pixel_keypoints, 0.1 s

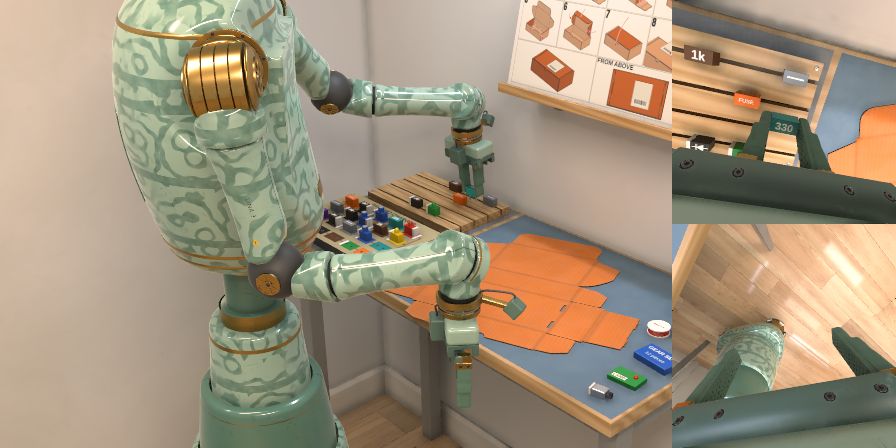R 195 239 1492, 7 90 43, -2 43 -90, 110. L 309 -82 2154, 16 87 47, 59 30 -75, 31. Base. Camera 927, -7 -90 -43

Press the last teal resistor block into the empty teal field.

R621628500 L617369487625444493619440482 B500500500
